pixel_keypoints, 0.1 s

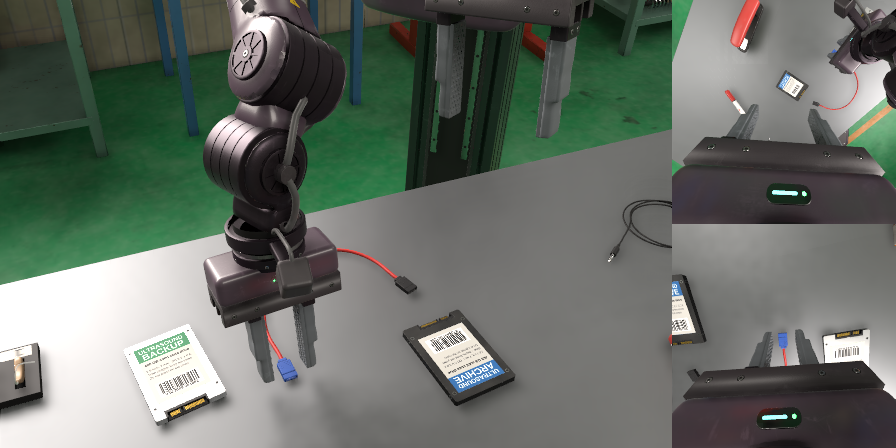R -48 129 680, 9 87 48, -91 27 -33, 32. L 126 -89 553, 2 88 47, -80 -27 54, 72. Camera 560, 0 -77 -64

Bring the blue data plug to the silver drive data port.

R433551509474695508424722508 L636122579598333532657348552
